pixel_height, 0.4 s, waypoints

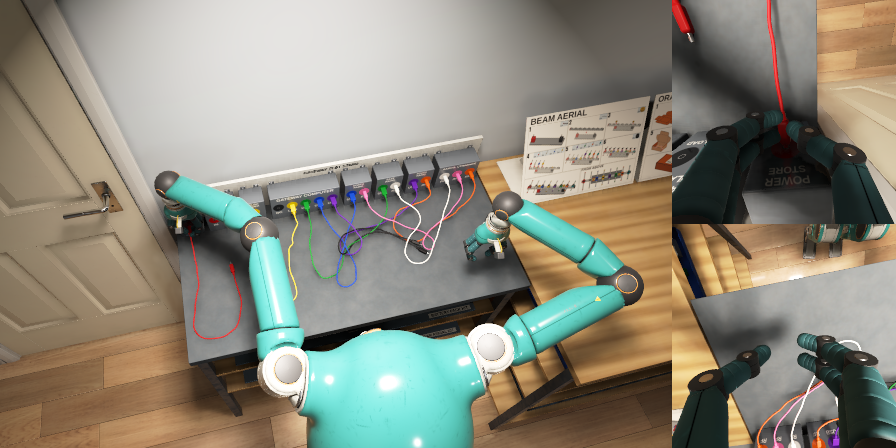R 430 1240 676, -1 100 -1, -99 -1 -11, 27, tips 0 -22 145, 12 22 147, -12 22 147. L -415 1314 783, 0 100 0, -100 0 -8, 3, tips 0 11 145, 12 -9 146, -12 -10 147. Base. Camera 1384, 2 85 53, 100 -2 0

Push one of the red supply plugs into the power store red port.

R480252144500500500501t500500500i500500500m500501500 L188227071501500500497t500472482i500524487m500525487 B500500500
